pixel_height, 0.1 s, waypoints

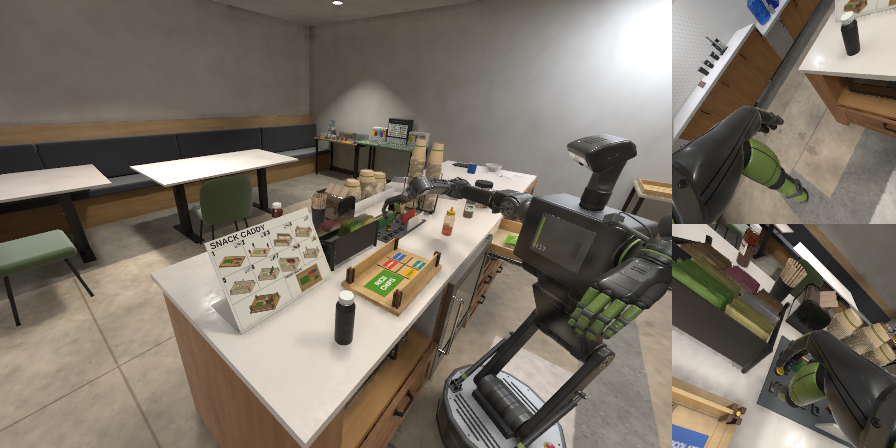R 275 531 1214, -8 100 5, -74 -9 67, 21, tips 15 29 124, 23 64 125, 7 65 125, -10 40 66, -21 39 60. L 530 386 420, 0 100 -1, 95 0 31, 96, tips 15 12 123, 21 -106 124, 4 -106 125, -13 -107 122, -28 -104 102. Base. Camera 888, 2 43 90, 100 -4 0

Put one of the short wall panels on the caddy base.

R384210356499505498501t500499500i500500500m500500500r500500499l500500500 L596318503501499500500t500500500 B501500500
